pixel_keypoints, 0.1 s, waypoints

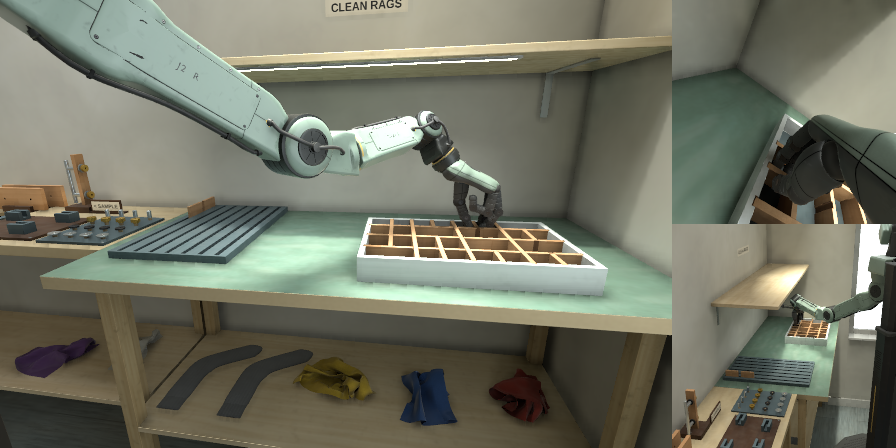R 338 -1 842, 9 95 29, 97 -2 -23, 6, tips 20 43 149, 31 67 151, 9 68 150, -13 45 70. Base. Camera 295, -2 -96 -28

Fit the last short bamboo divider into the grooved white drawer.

R639424500630497501645497499t500497500i500503500m500503500r500500500 B500500500
